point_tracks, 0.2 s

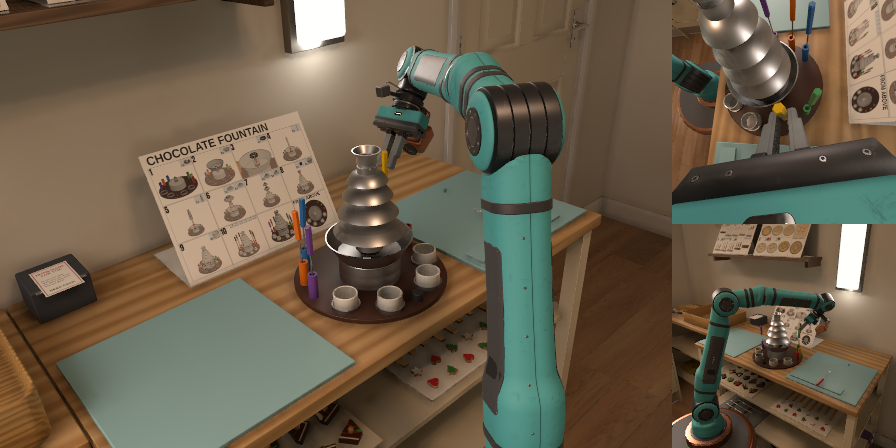R 113 -136 1347, -33 94 -5, -79 -25 55, 12. Camera 729, -5 -88 -47
0: (403.6, 111.0, 1.353)
1: (392.3, 162.9, 1.338)
2: (380.0, 160.1, 1.356)

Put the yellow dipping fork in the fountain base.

0: (403.2, 118.3, 1.362)
1: (390.9, 169.7, 1.348)
2: (381.0, 167.4, 1.362)
